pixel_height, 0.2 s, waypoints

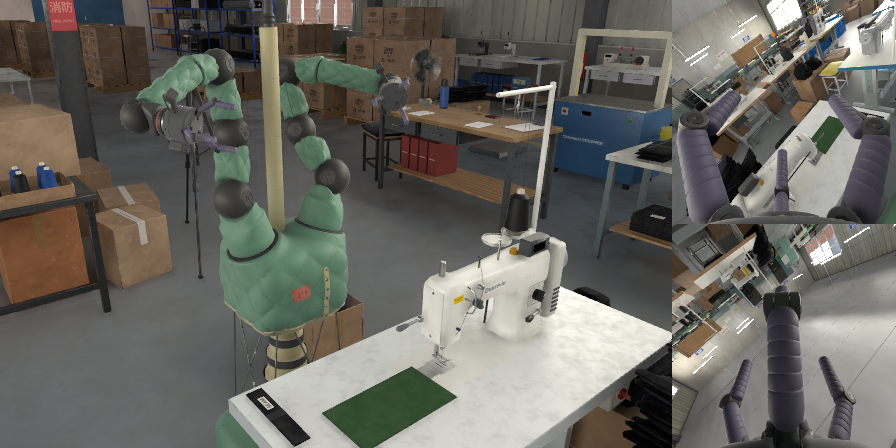R -235 269 1229, 94 9 -34, 34 -7 94, 102. L 166 264 1558, -2 7 -100, -100 3 2, 102. Camera 913, 0 37 93, 100 0 0

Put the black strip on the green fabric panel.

R230144616500500500501 L395114621
